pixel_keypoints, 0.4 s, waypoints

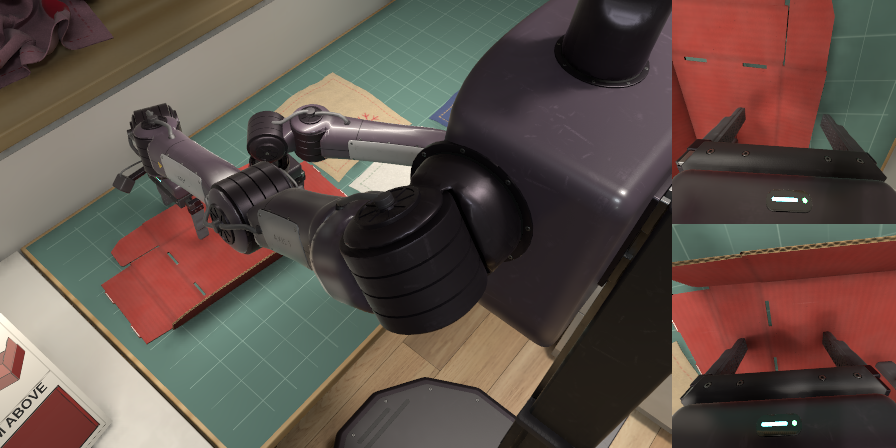R -120 -18 1230, -4 61 80, -74 51 -43, 110. L -283 -18 1203, 5 67 74, -66 -53 53, 110. Base. Camera 979, 3 -61 -79

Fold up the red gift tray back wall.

R437435514465472512413523512 L335420508332464507369517507 B500500500
